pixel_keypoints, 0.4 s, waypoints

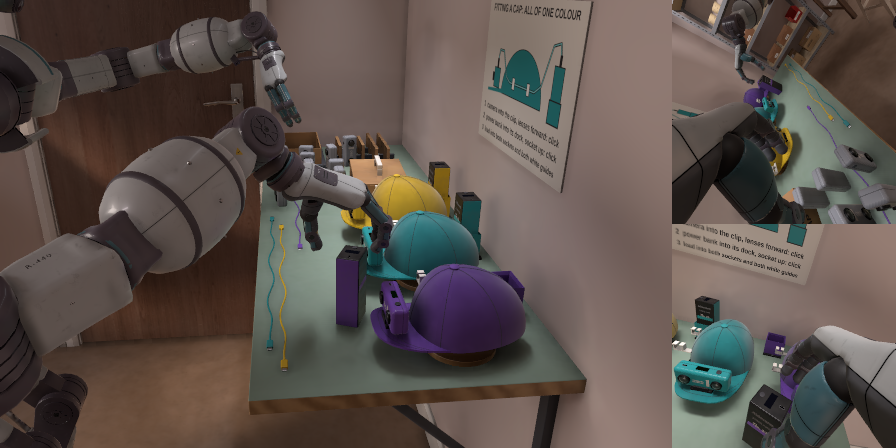R 17 26 979, 13 76 64, 99 -7 -13, 83, tips 21 6 153, 30 110 155, 5 109 155. L -124 -297 1550, 43 82 39, -10 -38 92, 73, tips 21 -11 153, 30 -104 155, 6 -105 155. Base. Camera 573, 0 -92 -39

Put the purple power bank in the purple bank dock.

R493425526478532488535502522t500500500i500500500m500500500 L433276500453331498454341502t500500500i500500500m500500500 B500500500
